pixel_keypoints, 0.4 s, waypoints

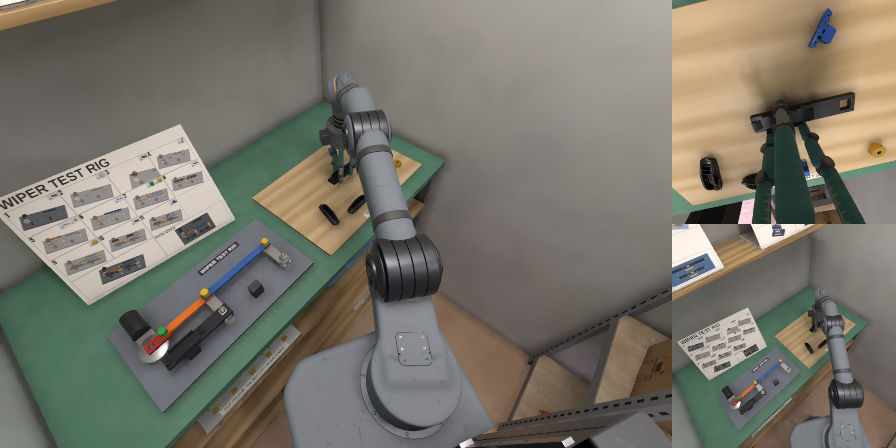R 22 -173 1027, 0 60 80, 17 -78 60, 45. Camera 733, 0 -61 -79

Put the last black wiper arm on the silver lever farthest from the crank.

R506380500504431503507415497
